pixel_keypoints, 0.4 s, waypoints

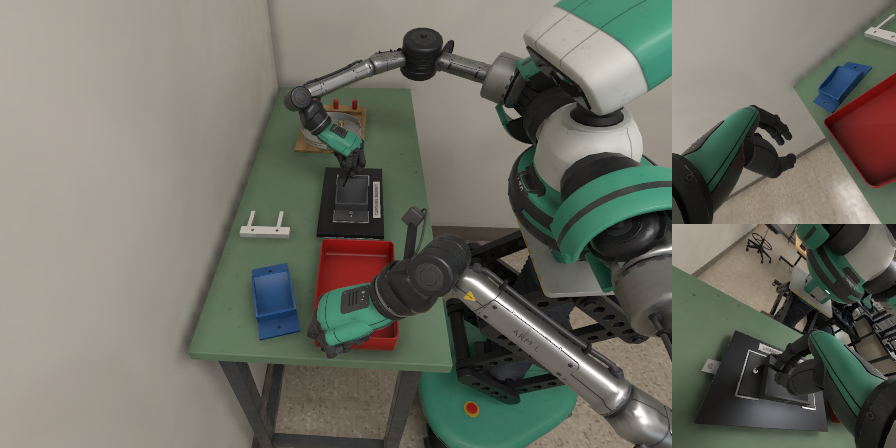R 37 -140 1002, 11 71 69, 95 13 -28, 0, tips 15 38 124, 24 53 125, 6 53 125, -10 43 56, -22 41 51. L 13 167 578, 2 71 70, 100 4 -7, 21, tips 15 -29 124, 24 -65 125, 6 -64 125, -10 -40 66, -22 -39 60. Base. Camera 695, -2 -71 -71

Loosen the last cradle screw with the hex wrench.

R505346508506407507510413500t501515494i498492497m499493496r500500500l500500500 L508595501520667501496666500t500500500i500501500m500500500r500500500l500500500 B500500500
